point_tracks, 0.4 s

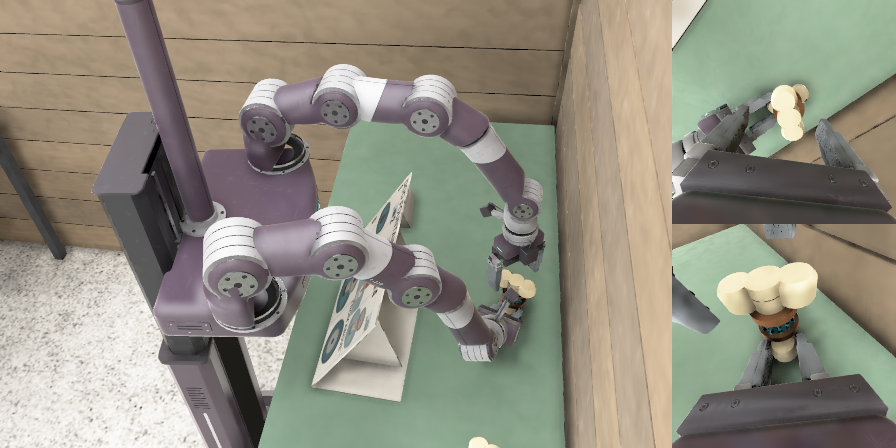R 385 199 1529, 48 -16 86, 85 33 -41, 36. L 385 108 1477, 9 70 71, 89 -38 26, 94. Base. Camera 1287, -8 -69 -72
0: (492.1, 327.6, 1.425)
1: (495.0, 307.0, 1.540)
2: (518.9, 316.5, 1.517)
10: (518.2, 234.7, 1.392)
11: (534.0, 262.3, 1.492)
12: (491.1, 283.4, 1.462)
base: (0.000, 0.000, 0.000)

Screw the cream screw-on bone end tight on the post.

0: (492.2, 327.6, 1.425)
1: (502.5, 310.0, 1.533)
2: (511.1, 313.4, 1.525)
10: (520.0, 240.7, 1.403)
11: (522.0, 263.8, 1.515)
12: (506.5, 293.3, 1.461)
